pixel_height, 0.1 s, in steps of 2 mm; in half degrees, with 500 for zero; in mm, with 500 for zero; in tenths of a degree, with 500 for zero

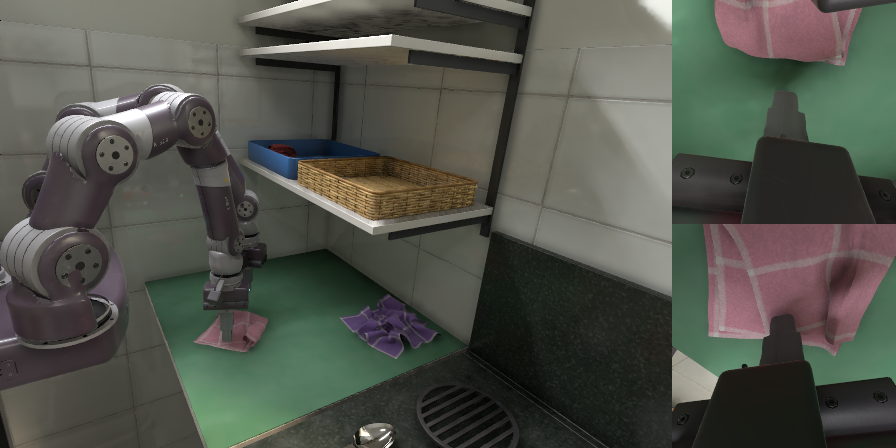R -216 553 788, 0 100 -7, 98 1 18, 0. L -201 507 924, -1 100 0, -99 0 14, 0. Base. Camera 1415, 2 33 95, 100 -6 0

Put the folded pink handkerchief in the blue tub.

R226335429500501500500 L245287454500500500500
